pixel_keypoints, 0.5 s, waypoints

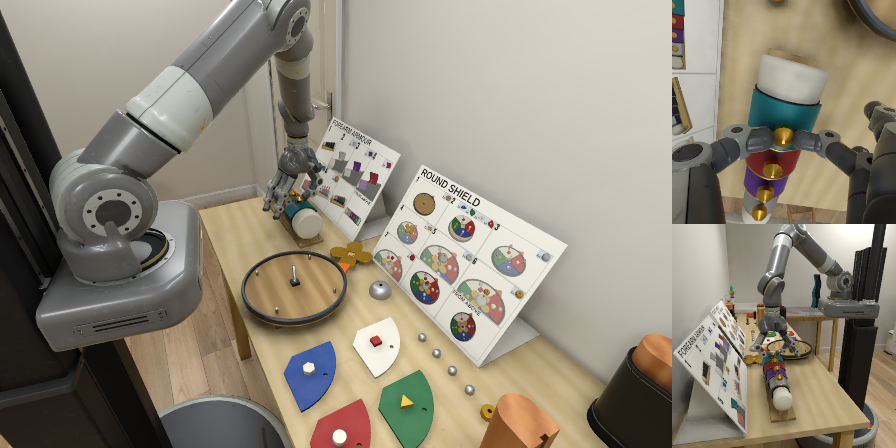R -112 -71 1126, -3 86 51, -78 30 -55, 18, tips 0 -22 157, 30 97 175, 0 19 159, -30 97 175. Base. Camera 657, 0 -85 -53

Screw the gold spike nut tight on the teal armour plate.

R462412502467466496460466510t500513493i500498501m500479489r500498501 B500500500
